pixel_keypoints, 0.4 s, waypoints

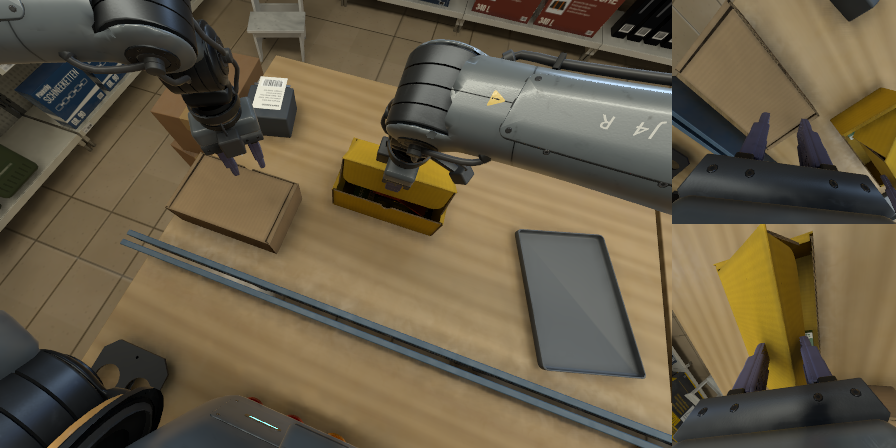R 124 -101 533, 8 12 99, -33 94 -9, 45. L -170 -117 502, 0 37 93, 94 -32 12, 40. Base. Camera 1466, 0 -36 -93

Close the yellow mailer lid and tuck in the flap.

R569397514563406508555445515 L386337501426400501395414501 B500500500
